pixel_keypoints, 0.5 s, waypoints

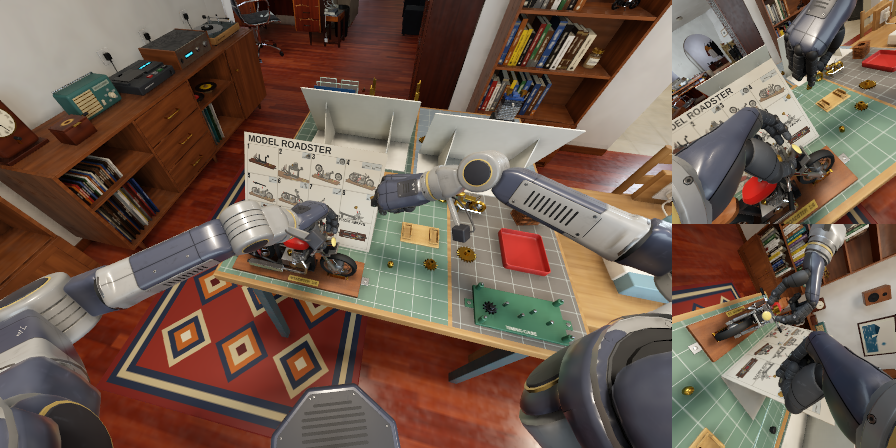R 118 -30 631, -8 23 97, -100 -2 -8, 0, tips 21 44 80, 17 48 125, 6 43 74, -10 40 67, -22 39 60. L -21 29 620, 29 55 79, -41 81 -41, 29, tips 15 -25 124, 24 -69 125, 7 -69 125, -10 -40 66, -21 -39 59. Base. Head -5 52. Camera 705, -1 -61 -79

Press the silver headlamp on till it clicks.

R564454500t501500500i499500500m500500500r500500500l500500500 L469467491484526492492500492t500500500i500500500m500500500r500500500l500500500 B500500500
